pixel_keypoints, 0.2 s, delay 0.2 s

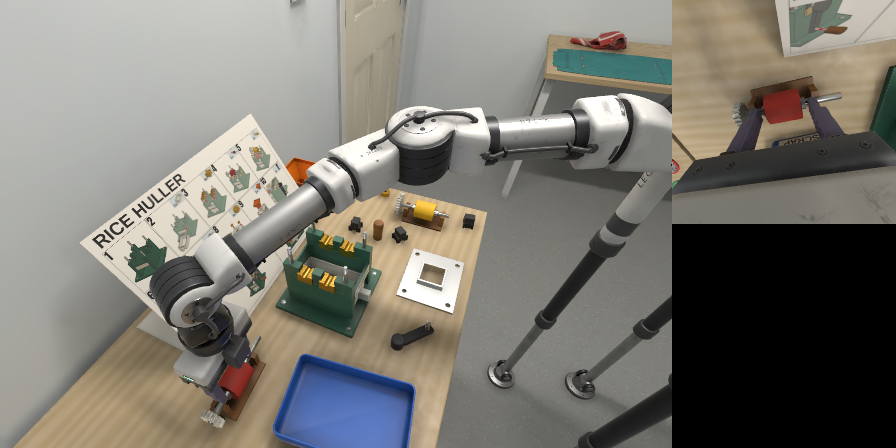R -168 241 562, 3 72 69, 34 -66 67, 65. Base. Camera 614, -2 -72 -69

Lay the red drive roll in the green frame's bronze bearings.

R375663497386744514405695482 B500500500
